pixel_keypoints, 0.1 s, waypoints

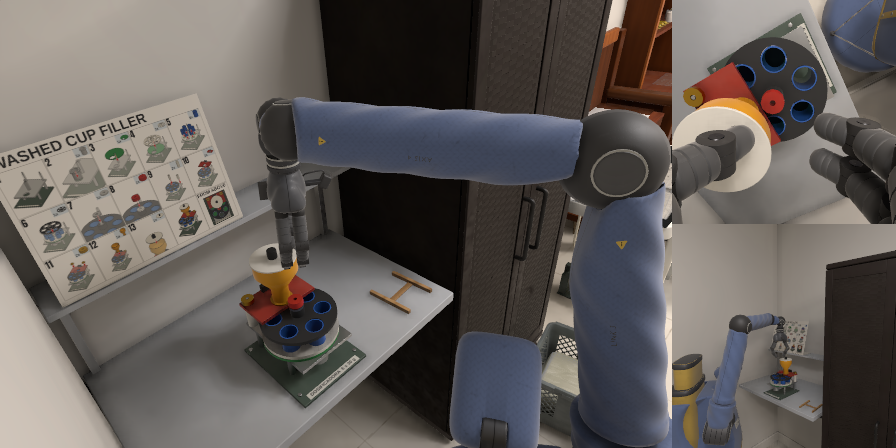R -87 51 895, 3 85 52, 19 50 -84, 44, tips 0 -34 176, 15 32 178, -15 32 178. Base. Camera 838, -10 -84 -54

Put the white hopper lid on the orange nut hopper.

R465467468468536468471561472t500500501i500501500m500501500 B500500500
